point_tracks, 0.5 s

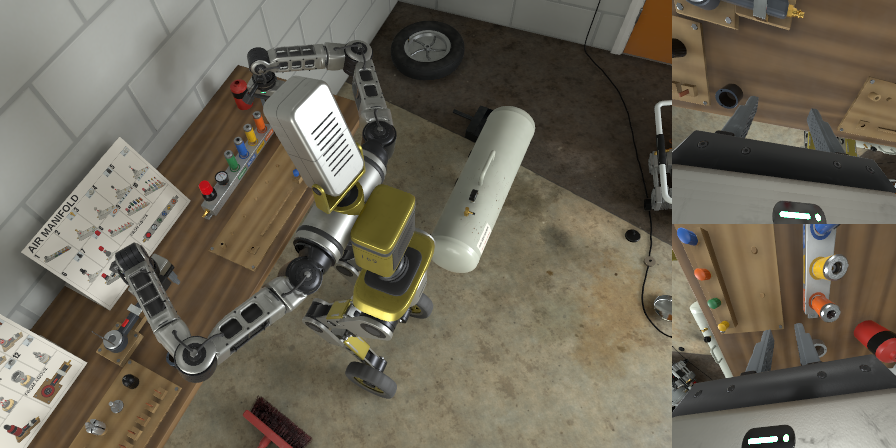R -199 -364 1729, 11 49 86, -94 -24 26, 30. L -452 184 1439, 12 49 86, 46 -80 40, 70. Base. Camera 2234, -12 -50 -86
0: (264.7, 82.5, 1.626)
1: (280.2, 110.8, 1.722)
2: (265.9, 107.9, 1.735)
10: (146.8, 273.4, 1.335)
11: (175.2, 278.0, 1.456)
12: (155.7, 306.5, 1.421)
base: (0.000, 0.000, 0.000)

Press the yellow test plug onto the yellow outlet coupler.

0: (301.3, 99.6, 1.639)
1: (315.1, 122.9, 1.744)
2: (300.3, 127.8, 1.741)
10: (146.9, 273.4, 1.335)
11: (175.2, 278.0, 1.456)
12: (155.7, 306.4, 1.421)
